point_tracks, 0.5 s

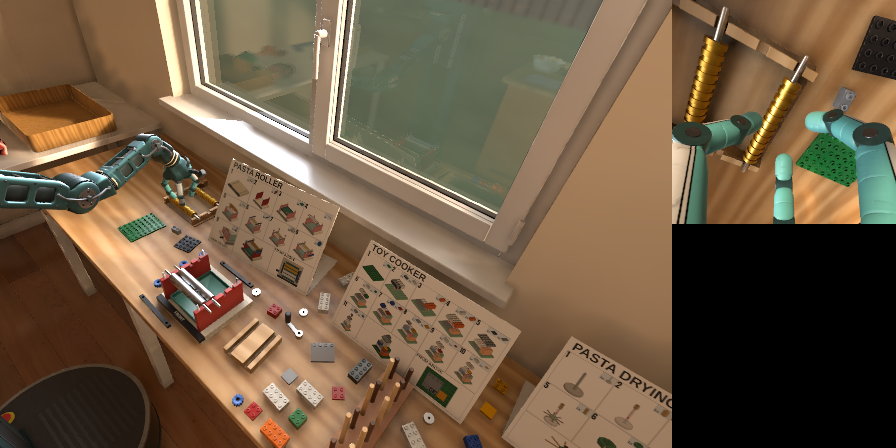R -551 -97 1310, -10 76 64, -66 43 -61, 48, tips 0 -33 152, 28 16 152, -28 16 152. Base. Camera 918, 10 -76 -64
0: (175.5, 167.4, 1.233)
1: (190.1, 192.5, 1.331)
2: (172.6, 199.8, 1.289)
3: (0.000, -0.033, 0.152)
4: (0.028, 0.016, 0.152)
5: (-0.028, 0.016, 0.152)
base: (0.000, 0.000, 0.000)

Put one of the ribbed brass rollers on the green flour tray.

0: (175.3, 167.3, 1.233)
1: (189.9, 192.3, 1.332)
2: (172.3, 199.7, 1.289)
4: (0.028, 0.016, 0.151)
base: (0.000, 0.000, 0.031)
